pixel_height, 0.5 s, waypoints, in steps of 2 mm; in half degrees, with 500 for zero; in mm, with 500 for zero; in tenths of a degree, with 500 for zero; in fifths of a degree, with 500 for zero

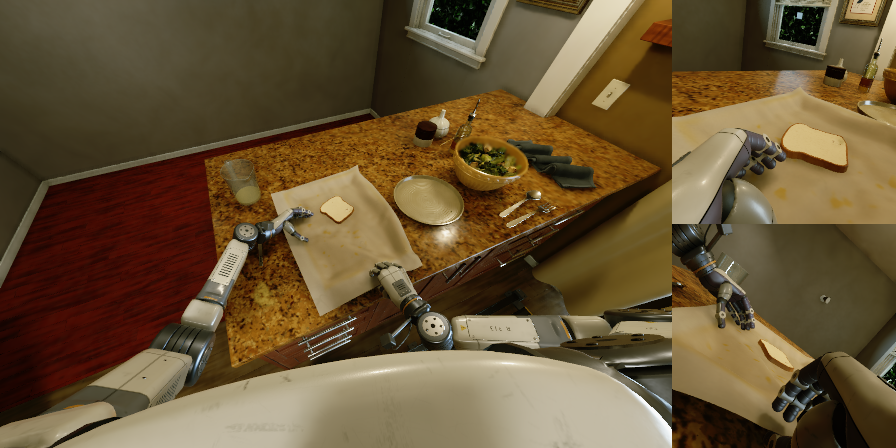R 120 639 275, -23 84 50, -35 -55 76, 18, tips 15 29 125, 21 62 126, 4 60 126, -13 62 122, -28 62 109. L -104 654 483, 78 63 5, -10 20 -98, 86, tips 15 4 124, 21 -97 125, 4 -97 125, -12 -98 122, -28 -99 105. Base. Head -9 53. Camera 1597, 0 80 60, 100 0 0

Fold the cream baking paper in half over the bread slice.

R376279479501500501482t500511500i500489500m500488500r500488500l501492500 L306227468502501501501t483501498i500500500m500500500r500500500l499500500 E499500
